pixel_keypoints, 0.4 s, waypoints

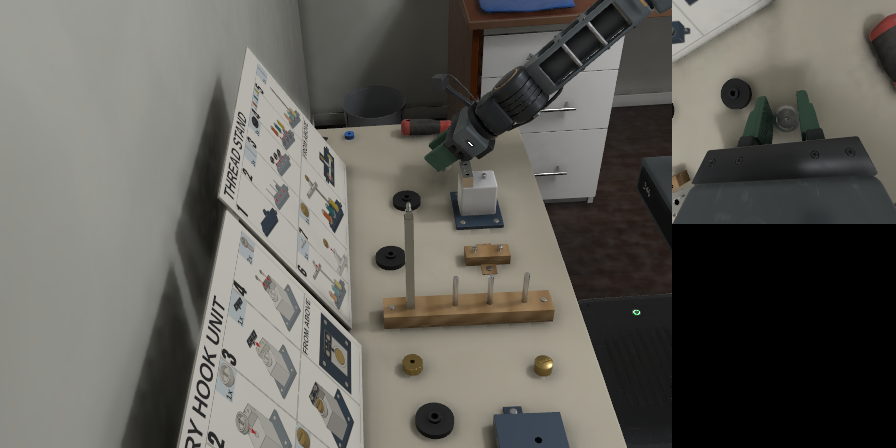R 185 -126 1317, -62 46 63, 28 -62 73, 31. Base. Camera 807, -8 -77 -63

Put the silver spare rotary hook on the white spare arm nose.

R715291419657359432658350416
